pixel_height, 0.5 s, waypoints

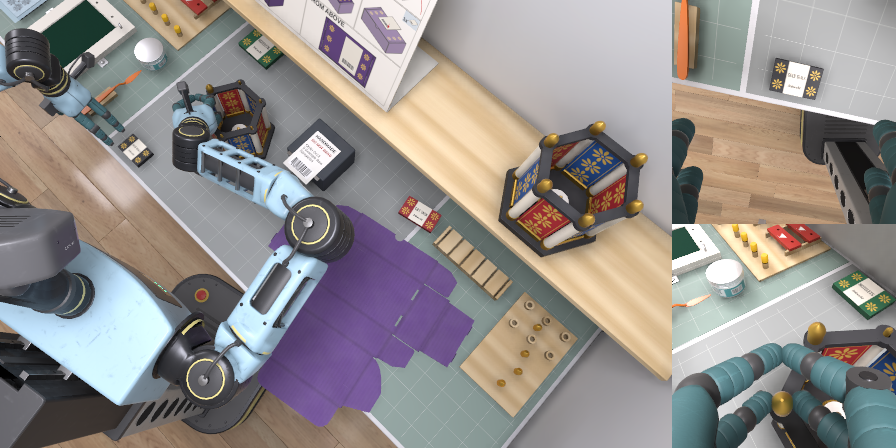R -300 986 552, -17 64 75, 98 0 22, 0, tips 19 -7 131, 19 6 131, -19 12 131, -19 -15 131. L -521 964 511, 0 100 0, 84 0 -53, 112, tips 19 66 131, 19 -66 131, -19 -66 131, -19 66 131. Base. Camera 1154, 0 96 28, 100 0 0

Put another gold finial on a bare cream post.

R195103184500500500520t500490500i500512500m500506500r500496500 L088118189500500500500 B500500500
